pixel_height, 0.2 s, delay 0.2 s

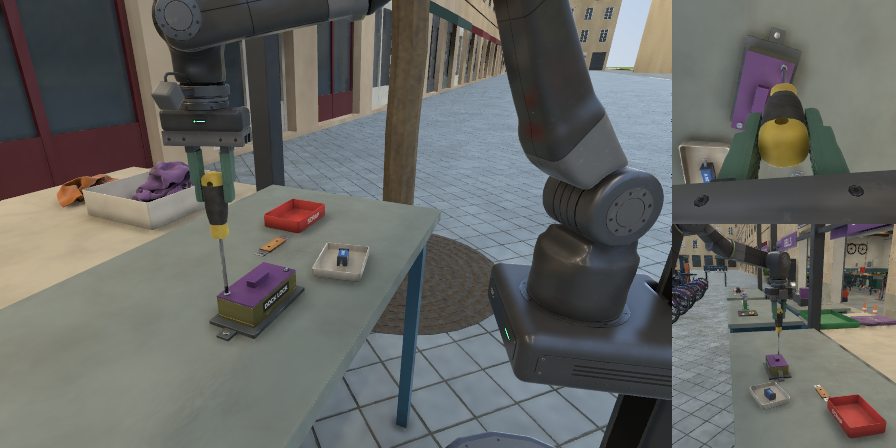R -178 178 555, 0 100 0, -100 0 7, 31. Base. Camera 404, 0 38 93, 100 0 0

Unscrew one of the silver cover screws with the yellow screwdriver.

R214193224500413500469 B500500500
